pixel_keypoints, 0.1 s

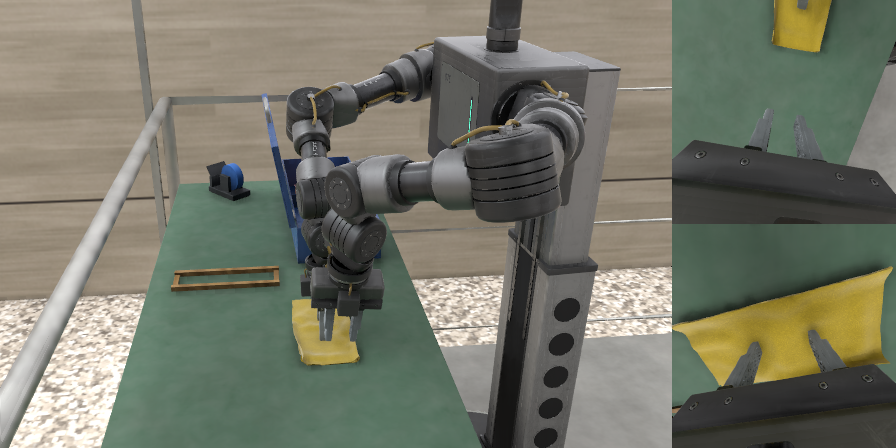R -26 209 1406, 0 91 41, 9 41 -91, 66. L 8 179 1116, -9 81 58, 99 3 11, 30. Base. Camera 786, 0 -91 -41

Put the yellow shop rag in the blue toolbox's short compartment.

R486575500485635498488665503 L511577500 B500500500
